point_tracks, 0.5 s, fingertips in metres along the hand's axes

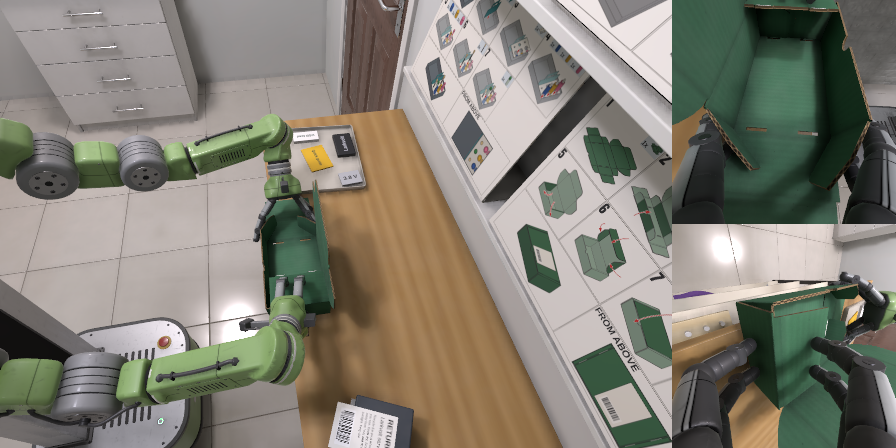R -88 167 859, 2 -15 99, -9 -98 -15, 60, tips 18 -38 147, 18 38 146, -18 38 146, -18 -38 146. L -120 21 1013, 14 98 17, -97 16 -16, 126, tips 21 85 141, 18 -80 146, -18 -67 146, -18 63 145. Base. Camera 862, 4 -59 -81
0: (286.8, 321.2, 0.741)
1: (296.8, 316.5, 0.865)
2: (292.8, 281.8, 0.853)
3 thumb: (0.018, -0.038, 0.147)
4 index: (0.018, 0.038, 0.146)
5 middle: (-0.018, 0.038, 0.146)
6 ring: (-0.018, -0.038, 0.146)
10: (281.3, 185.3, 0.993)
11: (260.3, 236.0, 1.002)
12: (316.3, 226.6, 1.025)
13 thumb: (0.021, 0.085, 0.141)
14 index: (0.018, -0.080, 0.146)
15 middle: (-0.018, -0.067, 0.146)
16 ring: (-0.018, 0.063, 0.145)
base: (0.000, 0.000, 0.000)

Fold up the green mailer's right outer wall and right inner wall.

0: (287.4, 327.2, 0.740)
1: (296.6, 316.5, 0.864)
2: (293.5, 288.9, 0.852)
3 thumb: (0.018, -0.031, 0.146)
4 index: (0.018, 0.028, 0.146)
5 middle: (-0.018, 0.027, 0.146)
6 ring: (-0.018, -0.027, 0.146)
10: (281.0, 187.5, 0.997)
11: (259.8, 237.8, 1.006)
12: (315.6, 228.8, 1.029)
13 thumb: (0.018, 0.074, 0.147)
14 index: (0.018, -0.075, 0.147)
15 middle: (-0.018, -0.064, 0.147)
16 ring: (-0.018, 0.058, 0.147)
